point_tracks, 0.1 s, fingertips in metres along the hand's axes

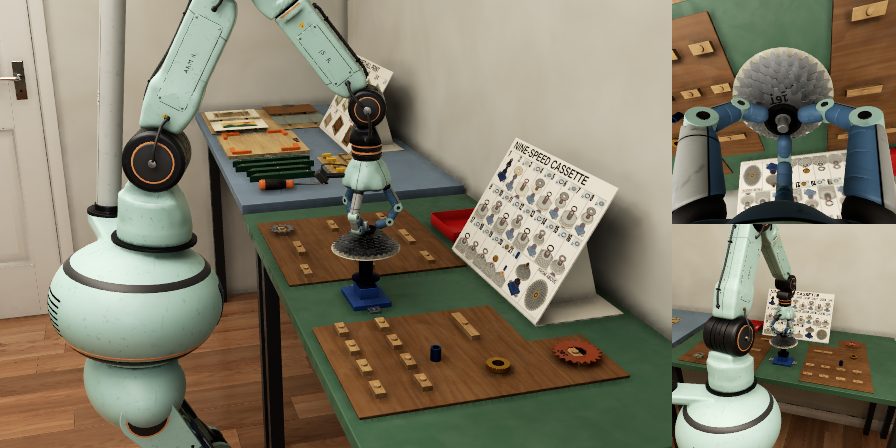R 62 10 1675, 1 94 34, 43 -31 85, 36, tips 0 -28 133, 22 12 133, -21 13 132. Base. Camera 718, -1 -94 -33
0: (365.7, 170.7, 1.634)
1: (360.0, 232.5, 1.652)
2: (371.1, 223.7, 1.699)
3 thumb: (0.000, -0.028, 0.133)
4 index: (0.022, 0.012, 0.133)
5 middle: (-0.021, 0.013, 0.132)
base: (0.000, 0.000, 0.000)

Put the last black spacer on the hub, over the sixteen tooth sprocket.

0: (366.2, 170.4, 1.635)
1: (361.7, 231.0, 1.658)
2: (369.9, 224.6, 1.693)
3 thumb: (0.000, -0.021, 0.129)
4 index: (0.014, 0.007, 0.128)
5 middle: (-0.012, 0.010, 0.127)
